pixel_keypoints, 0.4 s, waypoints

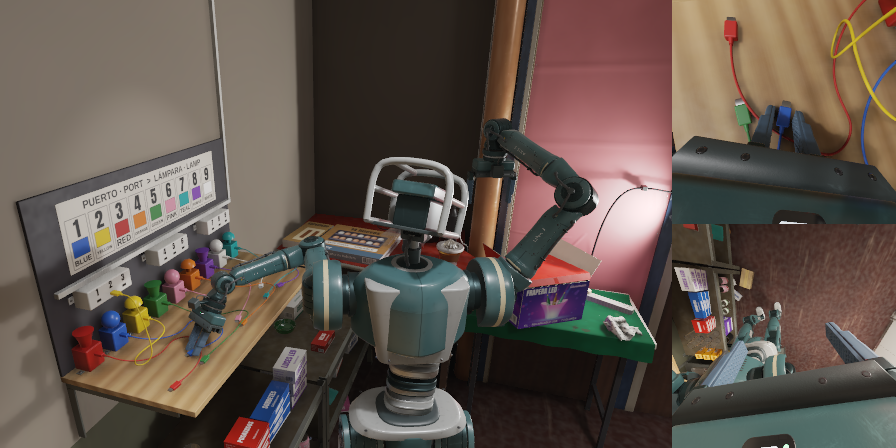R 462 -75 1378, 0 94 35, 100 -1 4, 110. L -417 365 1331, -39 91 -11, -72 -23 65, 26. Base. Camera 827, 0 -94 -35

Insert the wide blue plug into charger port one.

R656403500 L375627499355682494360687506
